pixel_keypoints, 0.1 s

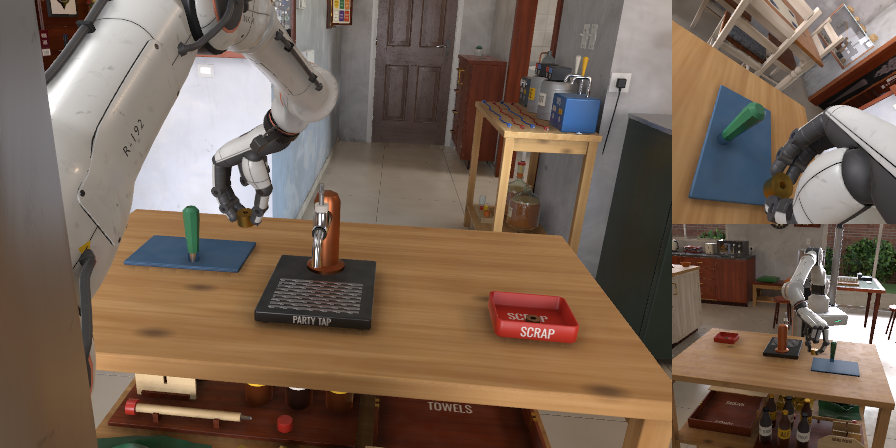R -173 -21 1082, 0 85 52, -86 -26 44, 24, tips 22 44 176, 34 90 177, 9 90 178, -14 59 81, -31 59 74. Camera 443, 3 -94 -34

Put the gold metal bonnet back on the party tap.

R408390458423474478410468470t502525492i498488496m500487495r500502498l500500499
